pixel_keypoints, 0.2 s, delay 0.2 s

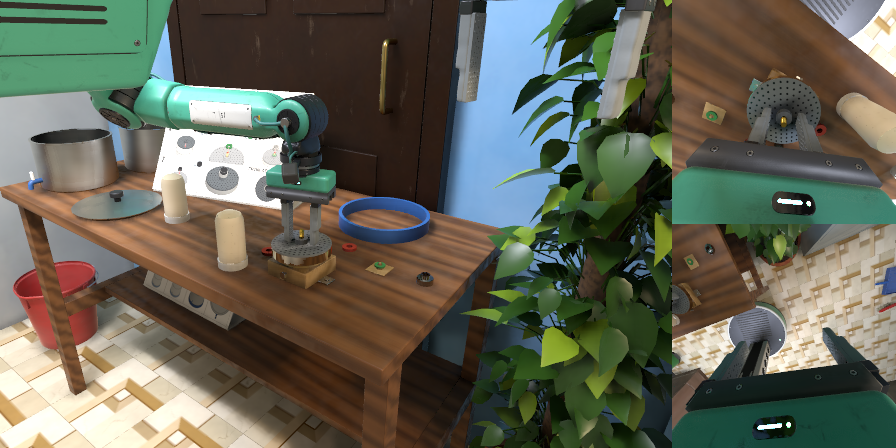R 165 -109 382, 0 92 39, 70 28 -66, 110. L -62 21 816, -2 92 39, -96 -13 25, 38. Camera 1167, 1 -92 -39

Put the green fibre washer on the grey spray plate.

R722100500626295500779318500 L472371474456469477490476475
